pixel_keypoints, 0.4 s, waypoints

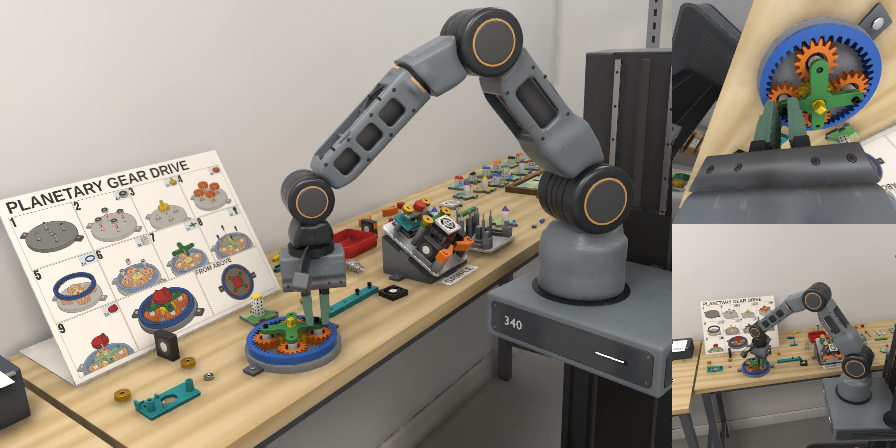R -30 139 1000, 7 95 30, -99 9 -5, 13. Base. Camera 482, -7 -95 -29

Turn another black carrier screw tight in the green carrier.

R475521514491627514471630514 B500500500
